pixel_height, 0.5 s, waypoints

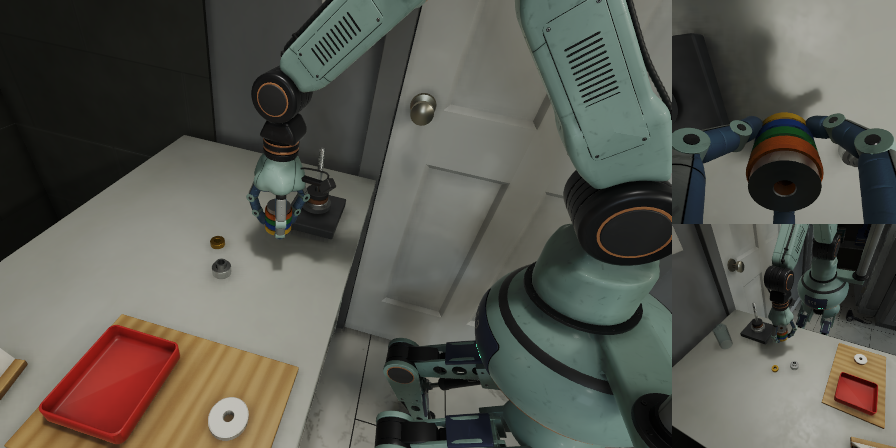R -55 442 545, 0 100 0, -77 0 -64, 43, tips 0 -29 147, 26 15 146, -26 15 146. Base. Camera 521, 8 62 78, 99 -13 0

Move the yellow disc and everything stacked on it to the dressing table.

R276245018500500500485t500511496i486493495m514491494 B500500500
